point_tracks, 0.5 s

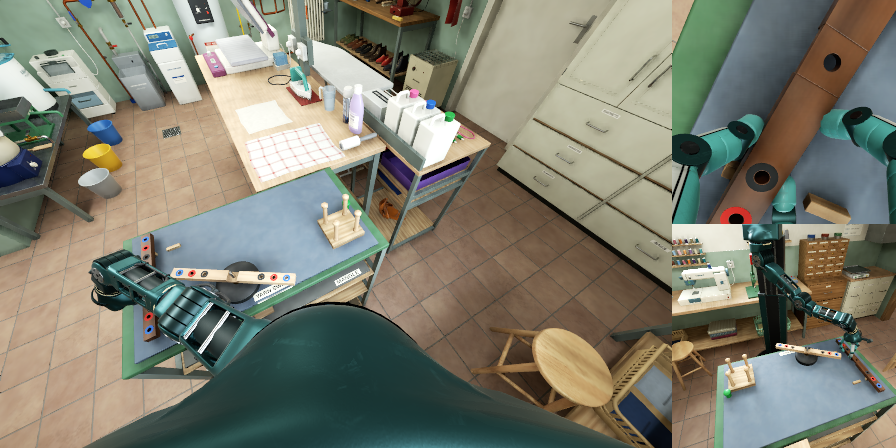R -580 226 696, -9 44 89, 88 -38 27, 48, tips 0 -25 157, 31 18 153, -31 18 153. Base. Camera 744, 0 -57 -82
0: (118.3, 289.1, 0.589)
1: (136.1, 301.1, 0.687)
2: (160.4, 290.7, 0.706)
3: (0.000, -0.025, 0.157)
4: (0.031, 0.018, 0.153)
5: (-0.031, 0.018, 0.153)
base: (0.000, 0.000, 0.000)

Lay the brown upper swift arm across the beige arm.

0: (114.4, 286.8, 0.570)
1: (136.4, 297.9, 0.671)
2: (155.9, 290.1, 0.684)
3: (0.000, -0.008, 0.152)
4: (0.024, 0.014, 0.151)
5: (-0.025, 0.015, 0.151)
